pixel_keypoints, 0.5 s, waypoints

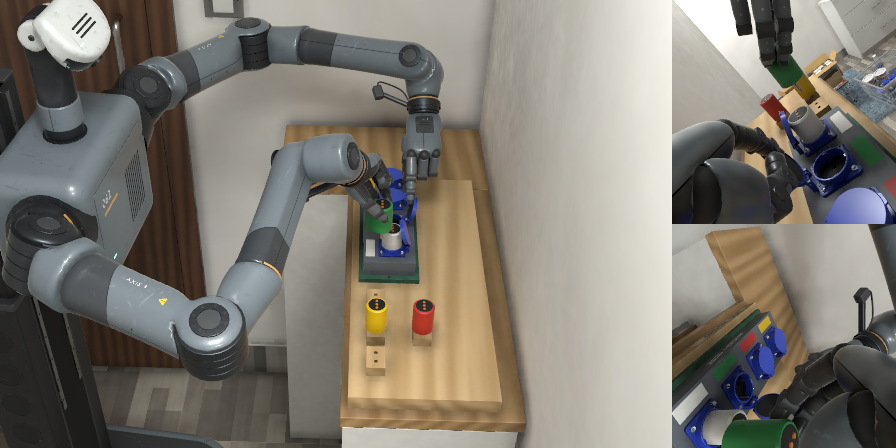R 79 -31 1586, 51 67 54, -1 -62 78, 29, tips 17 23 124, 26 69 125, 6 67 125, -14 43 56. L 153 -78 1763, -1 89 46, -2 -46 89, 0, tips 35 -77 95, 30 -111 121, 6 -40 64, -13 -38 59. Base. Camera 1175, 1 -77 -63

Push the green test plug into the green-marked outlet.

R519363551551440555550424547t505540484i498478492m500482492r500499500 L580353500576436500577442500t500499499i500500500m500500502r500500501 B500500500
